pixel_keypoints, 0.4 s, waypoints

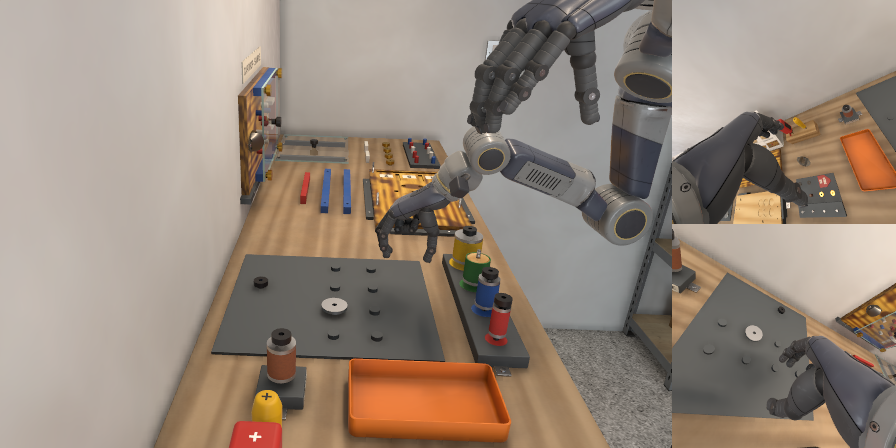R 132 52 1034, -3 91 41, -95 -15 28, 59, tips 15 10 124, 24 84 126, 7 84 125, -10 40 66, -22 40 58. L 189 -104 529, -3 91 41, 97 -7 23, 96, tips 15 12 123, 21 -106 124, 4 -106 125, -13 -107 122, -28 -104 102. Base. Camera 574, 4 -91 -41

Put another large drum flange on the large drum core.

R501487477522577493475579464t500500500i500500500m500500500r500500500l501499501 L722135501 B500500500
